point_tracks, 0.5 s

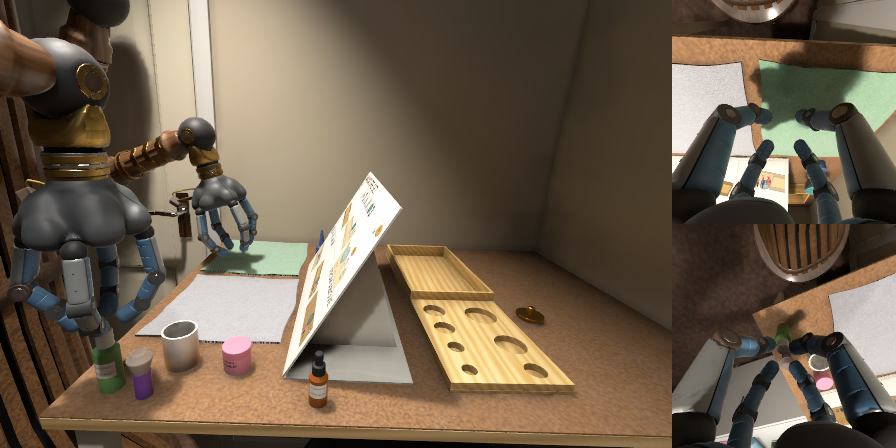R -303 119 418, -4 96 26, 92 -7 39, 34, tips 0 -30 176, 24 0 175, 0 24 175, -24 0 175. L -262 52 837, 24 93 27, -71 -2 70, 52, tips 0 36 179, 36 0 179, 0 -36 179, -35 0 179. Base. Camera 349, 4 -96 -27
0: (87.1, 226.1, 0.386)
1: (77.0, 318.5, 0.408)
2: (126.6, 310.9, 0.429)
3: (0.000, -0.030, 0.176)
4: (0.024, 0.000, 0.175)
5: (0.000, 0.024, 0.175)
6: (-0.024, 0.000, 0.175)
10: (219.3, 199.3, 0.804)
11: (228.2, 242.2, 0.862)
12: (241.8, 244.0, 0.812)
13: (0.000, 0.036, 0.179)
14: (0.036, 0.000, 0.179)
15: (0.000, -0.036, 0.179)
16: (-0.035, 0.000, 0.179)
base: (0.000, 0.000, 0.000)

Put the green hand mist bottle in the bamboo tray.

0: (88.8, 243.5, 0.392)
1: (73.4, 334.5, 0.411)
2: (132.0, 324.8, 0.436)
3: (0.000, -0.032, 0.179)
4: (0.032, 0.000, 0.179)
5: (0.000, 0.032, 0.179)
6: (-0.032, 0.000, 0.179)
10: (219.2, 199.2, 0.805)
11: (228.1, 242.1, 0.862)
12: (241.8, 243.9, 0.812)
16: (-0.036, 0.000, 0.179)
